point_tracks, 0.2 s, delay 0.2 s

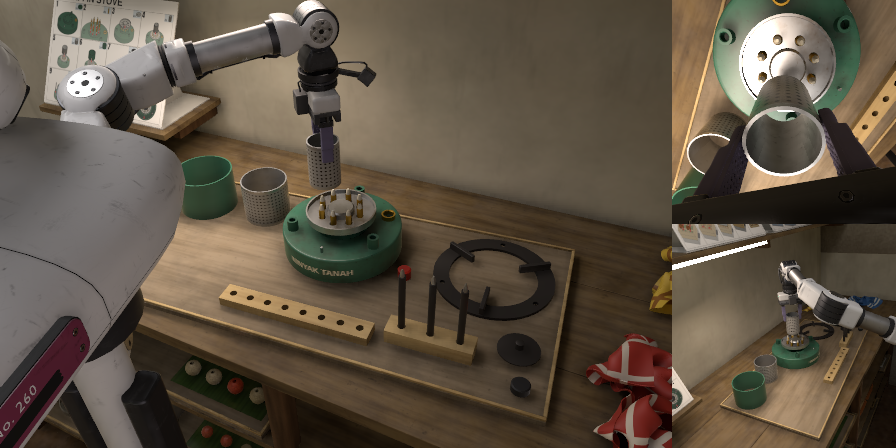R -24 -142 1091, 4 81 59, 25 56 -79, 60. Base. Camera 779, -5 -80 -60
0: (318.1, 84.3, 1.020)
1: (317.2, 136.1, 1.123)
2: (327.3, 156.1, 1.060)
base: (0.000, 0.000, 0.000)

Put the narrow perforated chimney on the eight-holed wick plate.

0: (334.0, 99.7, 1.033)
1: (332.4, 150.6, 1.132)
2: (341.9, 168.7, 1.077)
